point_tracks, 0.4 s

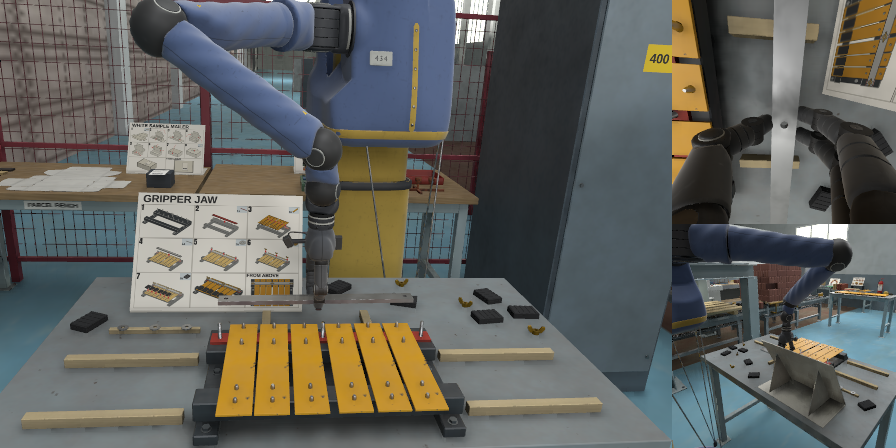R -43 171 1228, -5 94 33, -11 -33 94, 25, tips 0 -24 176, 15 23 178, -15 24 177. Base. Camera 607, 5 -95 -30
0: (319.0, 248.3, 1.189)
1: (317.6, 299.9, 1.207)
2: (316.2, 291.0, 1.250)
3: (0.000, -0.024, 0.176)
4: (0.015, 0.023, 0.178)
5: (-0.015, 0.024, 0.177)
base: (0.000, 0.000, 0.000)

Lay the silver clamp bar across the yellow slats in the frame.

0: (321.7, 242.6, 1.130)
1: (319.6, 295.1, 1.156)
2: (318.6, 288.8, 1.184)
3: (0.000, 0.007, 0.162)
4: (0.015, -0.003, 0.167)
5: (-0.015, 0.002, 0.169)
